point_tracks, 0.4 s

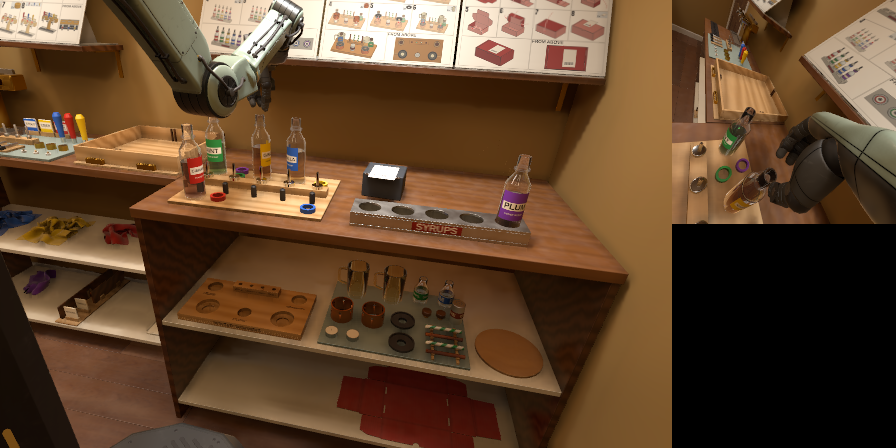R -221 -355 1119, -7 88 48, -55 -43 71, 39, tips 20 27 148, 31 85 150, 8 85 150, -13 48 80. Base. Camera 439, 4 -89 -45
0: (258.5, 57.5, 1.061)
1: (263.8, 104.0, 1.098)
2: (255.6, 99.9, 1.140)
3: (0.020, 0.027, 0.148)
4: (0.031, 0.085, 0.150)
5: (0.008, 0.085, 0.150)
6: (-0.013, 0.048, 0.080)
base: (0.000, 0.000, 0.000)

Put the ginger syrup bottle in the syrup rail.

0: (257.8, 69.7, 1.073)
1: (263.1, 115.3, 1.109)
2: (255.0, 110.8, 1.151)
3: (0.020, 0.028, 0.148)
4: (0.031, 0.084, 0.150)
